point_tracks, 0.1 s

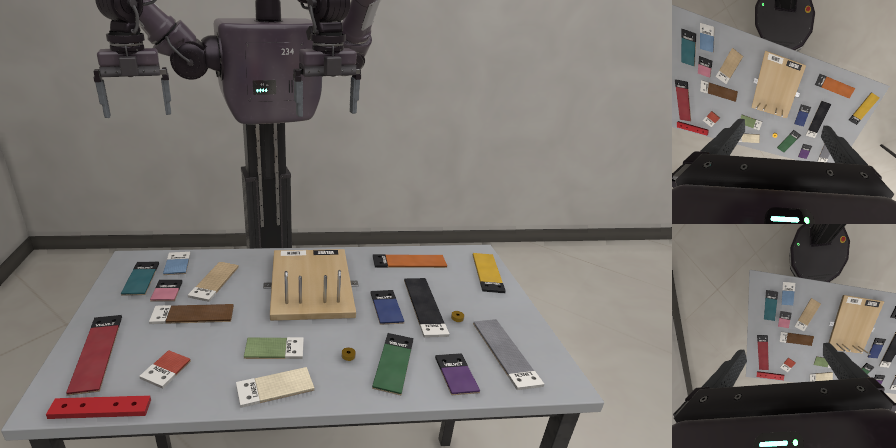R -421 -242 1009, -3 88 47, 95 -12 28, 110. L -20 -249 1028, -3 88 47, 95 -12 28, 110. Base. Camera 1553, 3 -88 -47
0: (126.7, 49.3, 0.953)
1: (103.5, 110.5, 0.991)
2: (169.0, 107.3, 1.027)
10: (326.9, 49.3, 0.971)
11: (354.1, 106.3, 1.046)
12: (296.5, 109.4, 1.009)
base: (0.000, 0.000, 0.000)

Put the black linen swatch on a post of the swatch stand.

0: (126.7, 49.3, 0.953)
1: (103.4, 110.5, 0.990)
2: (168.9, 107.3, 1.027)
10: (326.9, 49.2, 0.971)
11: (354.1, 106.2, 1.046)
12: (296.5, 109.3, 1.009)
base: (0.040, 0.012, -0.032)
